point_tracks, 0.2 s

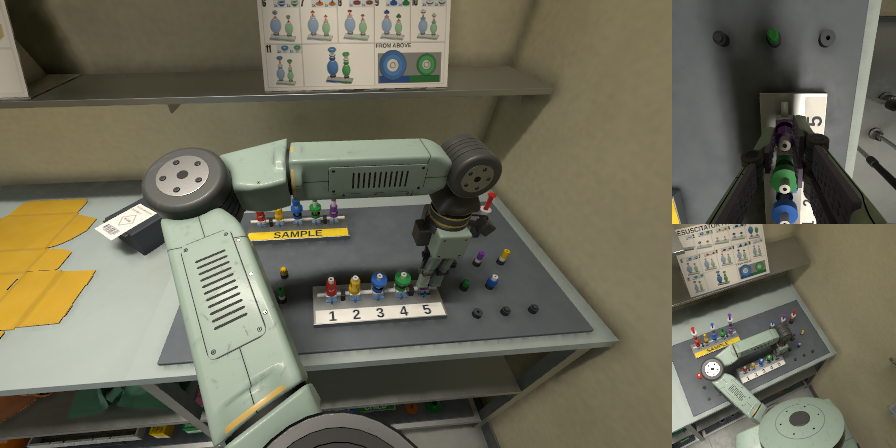R 182 100 554, 0 74 67, 7 67 -74, 17. Base. Camera 535, 0 -74 -67
0: (442.0, 229.4, 0.474)
1: (423.5, 265.7, 0.568)
2: (429.4, 280.7, 0.541)
base: (0.000, 0.000, 0.000)

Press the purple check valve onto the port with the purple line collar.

0: (442.2, 229.2, 0.473)
1: (422.9, 263.5, 0.571)
2: (430.4, 282.7, 0.536)
